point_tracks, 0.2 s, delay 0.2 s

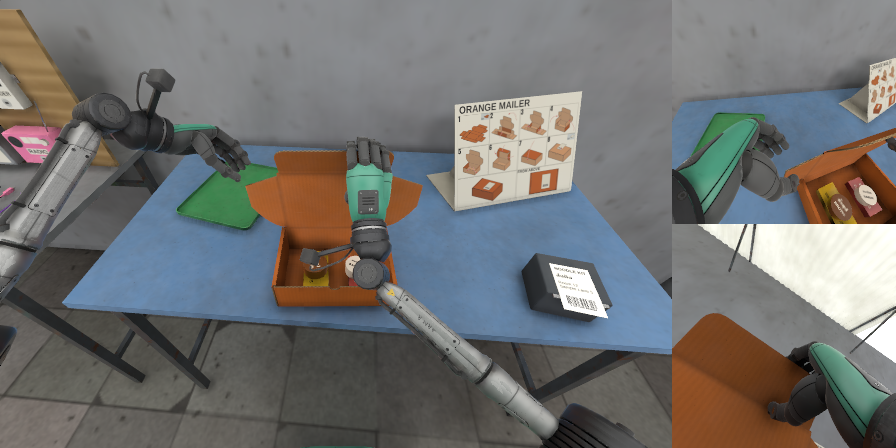R 34 -120 546, -5 -62 78, 0 -78 -62, 48, tips 14 15 125, 21 78 125, 4 78 125, -13 78 122, -28 82 109. L -197 -113 572, 63 60 49, -4 66 -75, 39, tips 15 -20 124, 21 -74 125, 4 -74 125, -12 -75 122, -27 -77 109. Base. Head 0 43. Camera 585, 0 -70 -71
0: (359.9, 194.7, 0.452)
1: (352.1, 176.4, 0.567)
2: (353.3, 144.2, 0.525)
3: (0.014, 0.015, 0.125)
4: (0.021, 0.078, 0.125)
5: (0.004, 0.078, 0.125)
6: (-0.013, 0.078, 0.122)
7: (-0.028, 0.082, 0.109)
10: (185.1, 121.0, 0.513)
11: (233.3, 174.8, 0.549)
12: (242.1, 160.0, 0.594)
13: (0.015, -0.020, 0.124)
14: (0.021, -0.074, 0.125)
15: (0.004, -0.074, 0.125)
16: (-0.012, -0.075, 0.122)
17: (-0.027, -0.077, 0.109)
base: (0.000, 0.000, 0.000)
head: (-0.008, 0.743)

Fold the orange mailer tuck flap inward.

0: (360.9, 222.6, 0.470)
1: (353.4, 185.4, 0.569)
2: (355.6, 160.1, 0.518)
3: (0.015, 0.017, 0.125)
4: (0.021, 0.077, 0.125)
5: (0.004, 0.077, 0.125)
7: (-0.028, 0.078, 0.110)
10: (185.3, 121.0, 0.514)
11: (233.4, 174.7, 0.550)
12: (242.2, 159.9, 0.595)
14: (0.021, -0.073, 0.125)
16: (-0.012, -0.075, 0.121)
17: (-0.027, -0.078, 0.109)
